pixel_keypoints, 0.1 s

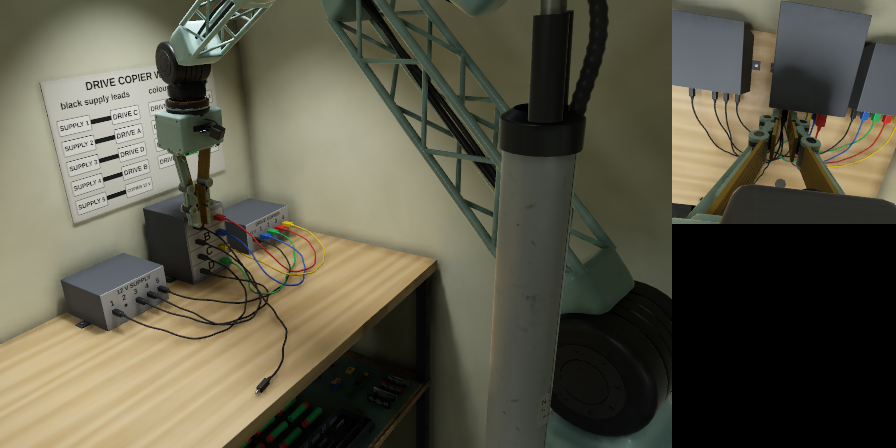R -312 -21 1285, -1 91 41, 57 -33 75, 15. Base. Camera 613, -5 -93 -37

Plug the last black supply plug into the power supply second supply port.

R359406482354490472373476491
